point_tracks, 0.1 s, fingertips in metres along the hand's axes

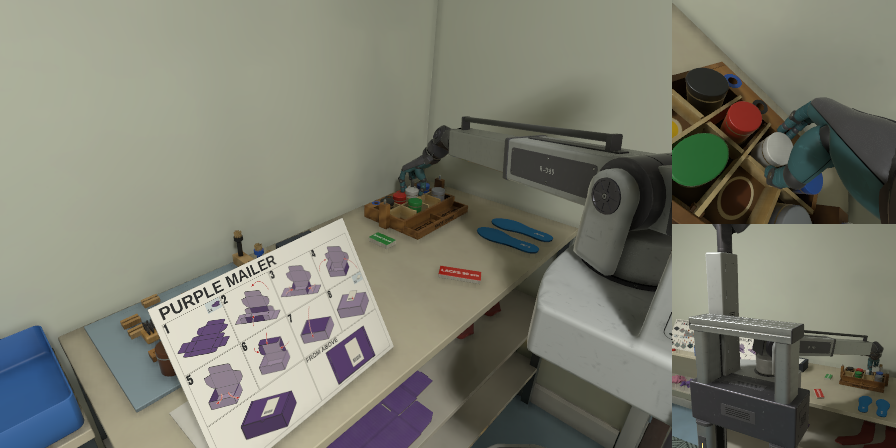R 267 -121 1541, 3 89 45, -77 -27 58, 50, tips 15 11 122, 24 76 123, 6 76 123, -7 29 65, -18 30 58. Base. Camera 675, -2 -89 -46
0: (412.0, 156.5, 1.487)
1: (418.9, 191.2, 1.521)
2: (401.7, 186.8, 1.562)
3 thumb: (0.015, 0.011, 0.122)
4 index: (0.024, 0.076, 0.123)
5 middle: (0.006, 0.076, 0.123)
6 ring: (-0.007, 0.029, 0.065)
7 little: (-0.018, 0.030, 0.058)
base: (0.000, 0.000, 0.000)

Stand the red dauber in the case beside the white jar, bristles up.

0: (412.0, 156.4, 1.487)
1: (419.7, 191.4, 1.519)
2: (401.0, 186.6, 1.563)
3 thumb: (0.015, 0.011, 0.121)
4 index: (0.024, 0.081, 0.123)
5 middle: (0.006, 0.081, 0.123)
6 ring: (-0.008, 0.030, 0.070)
7 little: (-0.018, 0.030, 0.065)
